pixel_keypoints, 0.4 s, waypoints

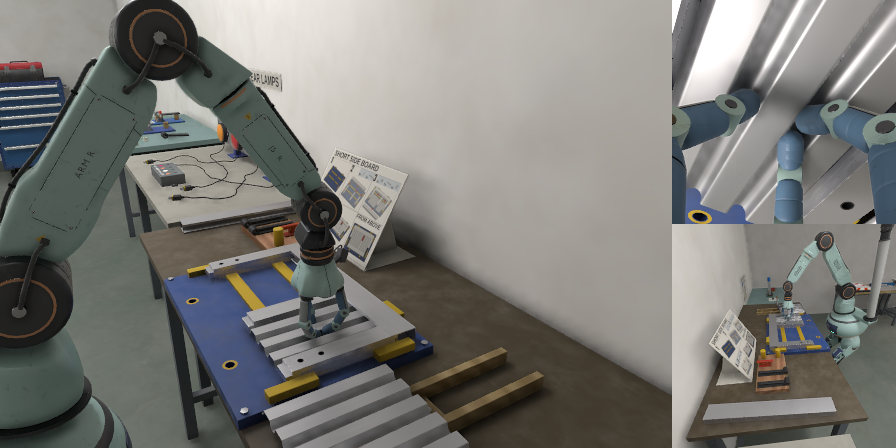R -33 196 945, 0 91 41, 50 36 -79, 22, tips 0 -26 146, 10 12 142, -11 12 143. Base. Camera 1347, -1 -93 -37

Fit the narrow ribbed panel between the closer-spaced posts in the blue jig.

R485570504483645497489657511t500519492i495489496m509489493 B501500500
